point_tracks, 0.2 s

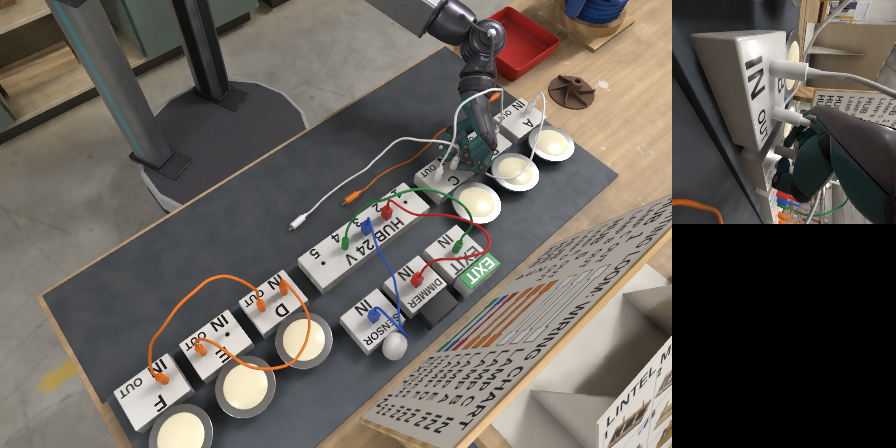R 216 -107 887, -64 72 26, 64 69 -35, 0, tips 14 32 105, 19 60 103, 7 32 70, -8 29 64, -18 31 57. Base. Camera 769, 1 -49 -87
0: (496.4, 116.5, 0.856)
1: (446.0, 162.9, 0.891)
2: (453.7, 169.8, 0.884)
3: (0.014, 0.032, 0.105)
4: (0.019, 0.060, 0.103)
5: (0.007, 0.032, 0.070)
6: (-0.008, 0.029, 0.064)
7: (-0.018, 0.031, 0.057)
base: (0.000, 0.000, 0.000)

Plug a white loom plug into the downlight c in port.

0: (495.9, 116.8, 0.857)
1: (443.3, 161.1, 0.893)
2: (455.7, 172.2, 0.882)
3: (0.017, 0.025, 0.104)
4: (0.017, 0.070, 0.105)
5: (0.006, 0.034, 0.080)
6: (-0.009, 0.030, 0.074)
7: (-0.018, 0.031, 0.065)
